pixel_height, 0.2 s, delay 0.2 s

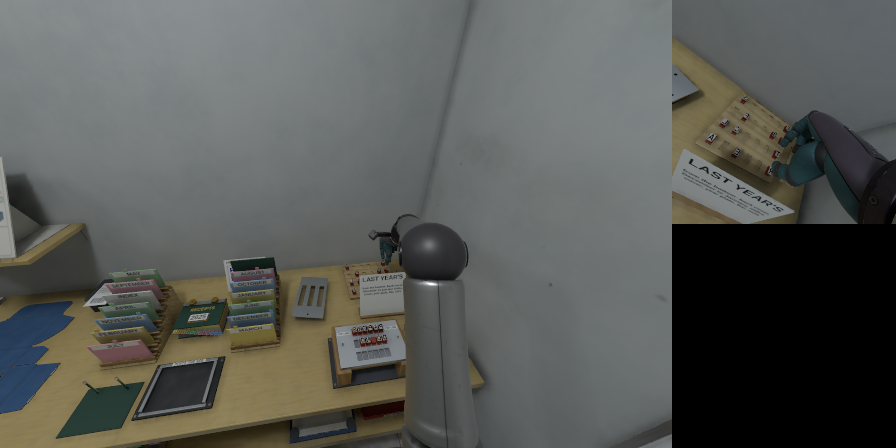R 194 595 673, 1 100 -9, -15 9 98, 13, tips 15 27 124, 15 67 125, 6 43 74, -10 40 66, -21 39 60. Base. Camera 785, 0 54 84, 100 0 0

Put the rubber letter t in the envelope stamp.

R390266098500500500501t500499500i500500500m500500500r500500500l500501499 B500500500
